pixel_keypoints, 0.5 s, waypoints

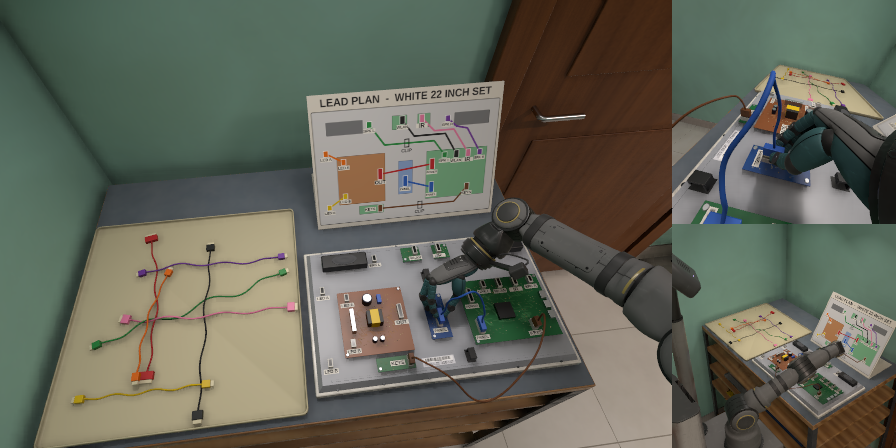R 195 165 743, -8 94 33, -100 -8 1, 5, tips 12 30 104, 17 46 105, 4 49 105. Base. Camera 1601, 0 -59 -81

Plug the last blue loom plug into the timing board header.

R612543501610630501594628501t500497500i500503500m500503500 B500499500
